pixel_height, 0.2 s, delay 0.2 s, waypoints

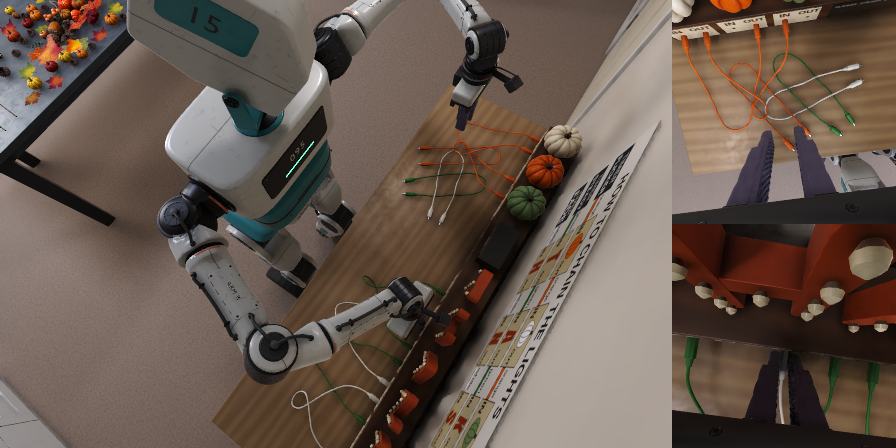R 122 1085 86, 21 97 -15, -57 0 -82, 12. L 250 892 577, 5 100 -4, -57 0 -82, 26. Base. Camera 1123, -8 94 32, 100 9 0

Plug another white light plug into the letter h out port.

R417323039500500500514 L463119232499499499500 B500500500
